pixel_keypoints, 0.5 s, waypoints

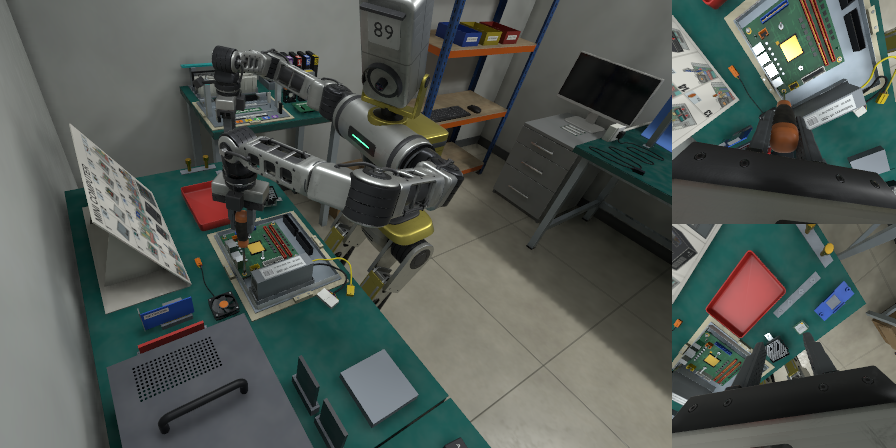R -315 -275 1123, -13 75 65, -4 -65 76, 52. L -215 3 866, -13 75 65, 97 22 -6, 28. Base. Camera 777, 13 -75 -64

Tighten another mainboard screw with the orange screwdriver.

R392303500 L404421479414487489396488472 B500500500
